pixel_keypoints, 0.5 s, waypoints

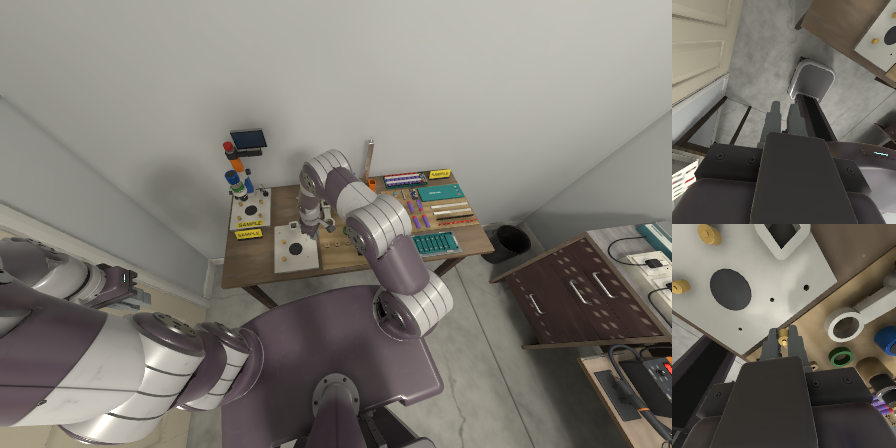R -89 45 932, 1 52 85, 38 -79 48, 15. L -436 172 496, 0 51 86, 91 -35 21, 13. Base. Camera 892, 0 -52 -86

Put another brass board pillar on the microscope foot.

R465495526467521527469515519 L253592501312610501296619501 B500500500
